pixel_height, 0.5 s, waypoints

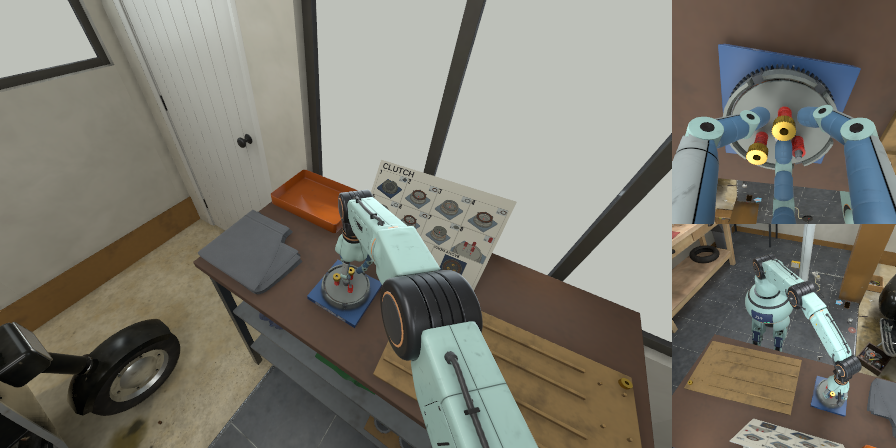R 45 689 513, -1 100 0, 57 1 -82, 31, tips 0 -24 147, 20 12 147, -21 11 147. Base. Camera 776, 0 70 72, 100 0 0

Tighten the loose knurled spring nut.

R350269089501367500500t500500500i500500500m500501500 B500500500
